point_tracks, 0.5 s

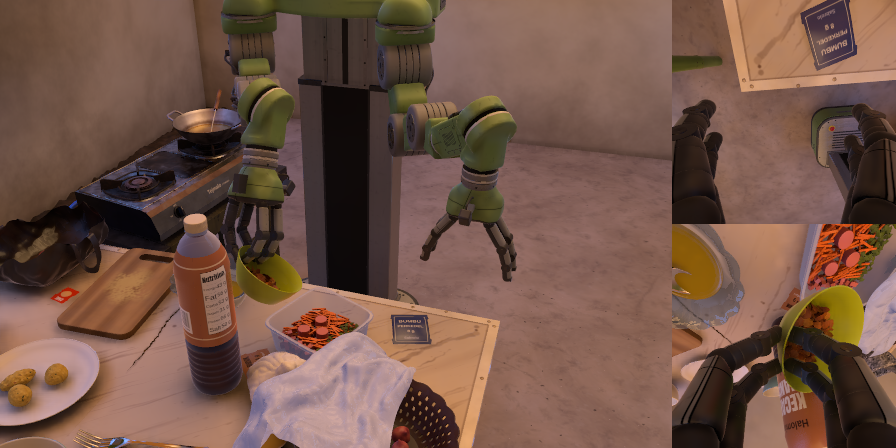R -146 54 1100, -12 99 3, 82 12 -56, 0, tips 19 -7 146, 18 7 146, -18 7 146, -18 -7 146. L 236 63 1166, -2 88 48, -90 -22 37, 126, tips 18 74 147, 18 -74 147, -18 -74 147, -18 74 147. Camera 746, -2 -87 -49
0: (256.5, 184.0, 1.095)
1: (243.9, 254.1, 1.105)
2: (252.8, 255.9, 1.094)
3: (0.019, -0.007, 0.146)
4: (0.018, 0.007, 0.146)
5: (-0.018, 0.007, 0.146)
6: (-0.018, -0.007, 0.146)
10: (475.3, 198.0, 1.108)
11: (428.0, 248.6, 1.193)
12: (508.2, 268.3, 1.139)
13: (0.018, 0.074, 0.147)
14: (0.018, -0.074, 0.147)
15: (-0.018, -0.074, 0.147)
16: (-0.018, 0.074, 0.147)

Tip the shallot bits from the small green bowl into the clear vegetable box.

0: (278.1, 192.4, 1.084)
1: (255.0, 261.4, 1.083)
2: (265.1, 264.1, 1.074)
3: (0.018, 0.005, 0.140)
4: (0.018, -0.010, 0.137)
5: (-0.018, -0.011, 0.136)
6: (-0.018, 0.010, 0.136)
10: (475.1, 197.8, 1.108)
11: (427.8, 248.4, 1.193)
12: (508.0, 268.1, 1.139)
